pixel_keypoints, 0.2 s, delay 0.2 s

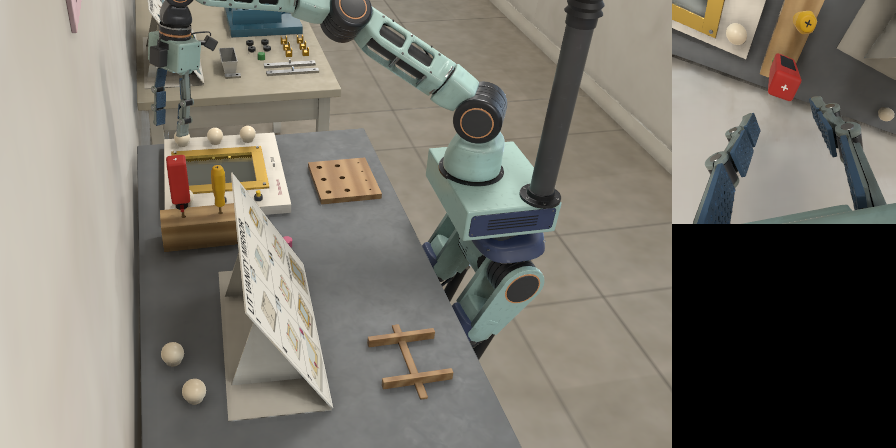R -350 -219 1606, -15 87 47, 77 40 -50, 62. Base. Camera 1109, 3 -80 -59

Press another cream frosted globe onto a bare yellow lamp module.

R338264500323336500348355500 B501551500
